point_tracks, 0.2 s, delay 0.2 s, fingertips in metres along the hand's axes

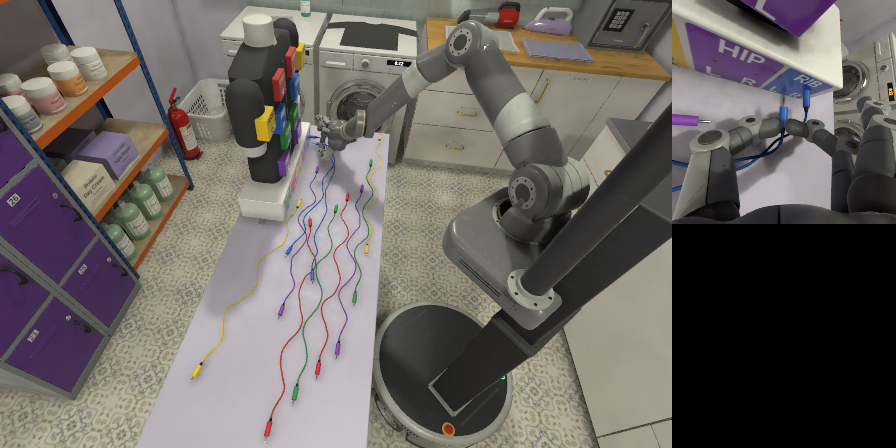R -59 -324 1362, -56 4 83, 13 -98 13, 4, tips 0 -15 159, 30 102 173, 0 12 161, -30 102 173. Base. Camera 887, 3 -64 -76
0: (337.1, 135.1, 1.262)
1: (319.9, 145.4, 1.360)
2: (320.7, 139.8, 1.363)
3 thumb: (0.000, -0.015, 0.159)
4 index: (0.030, 0.102, 0.173)
5 middle: (0.000, 0.012, 0.161)
6 ring: (-0.030, 0.102, 0.173)
base: (0.000, 0.000, 0.000)

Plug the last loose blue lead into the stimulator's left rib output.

0: (335.2, 135.5, 1.268)
1: (317.8, 145.3, 1.365)
2: (318.4, 140.5, 1.368)
3 thumb: (0.000, -0.004, 0.152)
4 index: (0.030, 0.094, 0.177)
5 middle: (0.000, -0.006, 0.150)
6 ring: (-0.030, 0.094, 0.177)
